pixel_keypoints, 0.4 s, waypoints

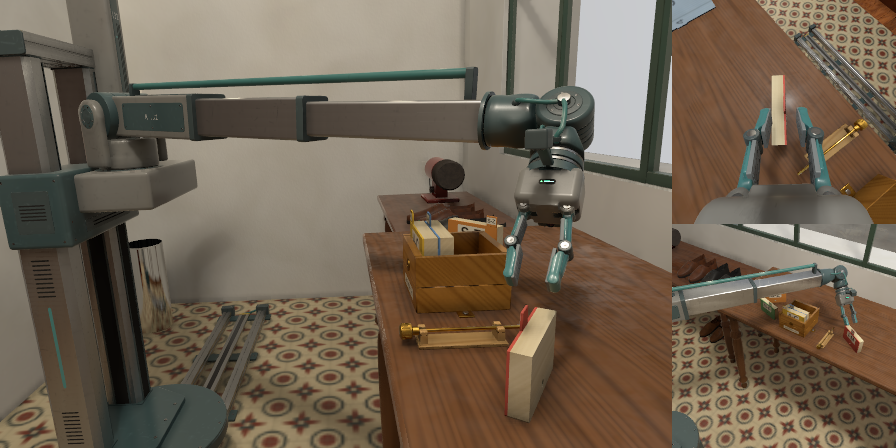R 224 56 526, -36 84 -40, -82 -8 56, 32. Camera 1090, -5 -97 -22

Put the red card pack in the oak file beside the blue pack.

R707488468713631466663618467
